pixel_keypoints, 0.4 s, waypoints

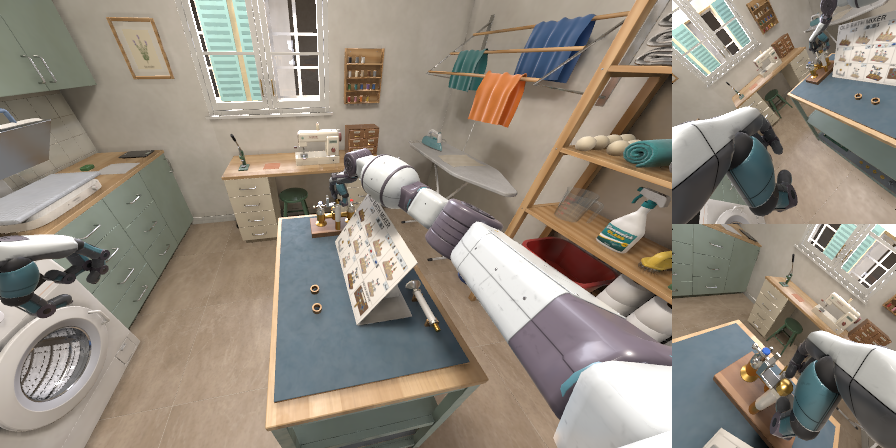R 13 -99 1014, 2 81 59, -46 -52 72, 21, tips 24 28 133, 25 85 135, 9 55 83. L -496 133 436, 0 81 58, -12 58 -80, 17, tips 24 -32 133, 25 -85 135, 8 -54 93. Base. Camera 707, 0 -81 -59

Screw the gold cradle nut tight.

R501429501503467509499465493t500509500i501492500m500500510 L198531501234614495257587506t500499500i500500500m500500500 B500500500
